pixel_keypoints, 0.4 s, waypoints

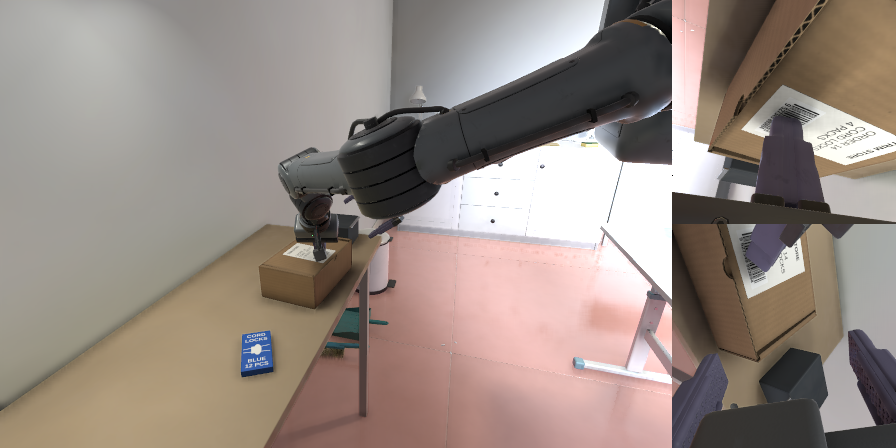R 64 -20 902, -71 48 53, -58 -81 -4, 94. L -37 63 904, 6 55 83, -100 0 8, 0. Base. Camera 478, -2 -94 -35

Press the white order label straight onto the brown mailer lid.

R563449499538515500512459500 L481465442473510450498510446 B500500500
